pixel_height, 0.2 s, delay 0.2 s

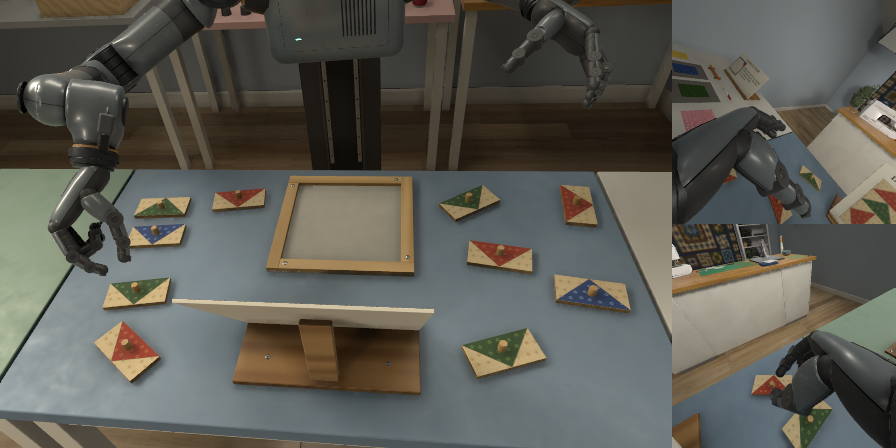R -358 488 452, 44 77 -46, -81 13 -57, 8, tips 18 27 123, 25 59 123, 6 44 73, -13 40 66. L 285 349 645, -49 46 -74, -86 -9 51, 96, tips 17 13 122, 29 -106 124, 6 -107 125, -18 -107 121. Camera 620, -5 69 72, 100 7 0

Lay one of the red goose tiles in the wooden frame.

R113319061511503512507t499497501i501509502m500500502r500500501 L550075270500500500500
